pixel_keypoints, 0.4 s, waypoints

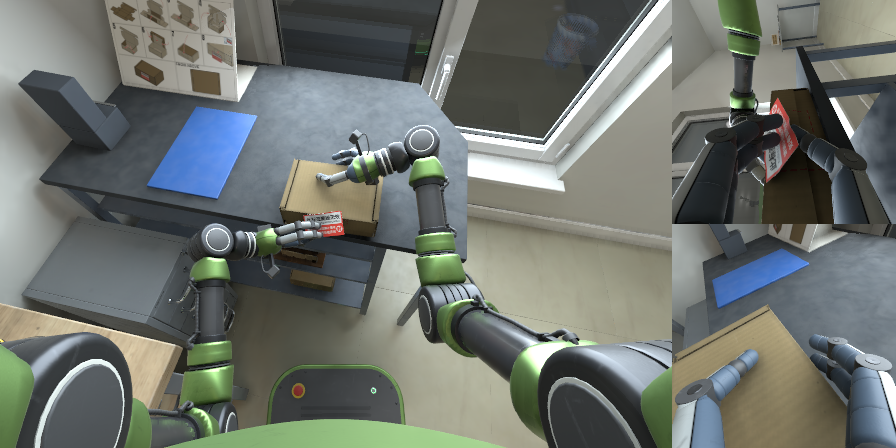R -14 -141 810, -71 -9 70, 59 -63 51, 56, tips 0 -37 145, 12 35 146, -12 36 147. L -47 21 757, 97 -20 12, -5 32 95, 3, tips 0 10 142, 12 -10 144, -12 -11 144. Base. Head 0 60. Camera 1541, 0 -50 -87

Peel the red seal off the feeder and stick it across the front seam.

R530416505487428511500409500t500502500i500500500m500497500 L430524503480515526481508504t500511505i500494503m500494503 E499500
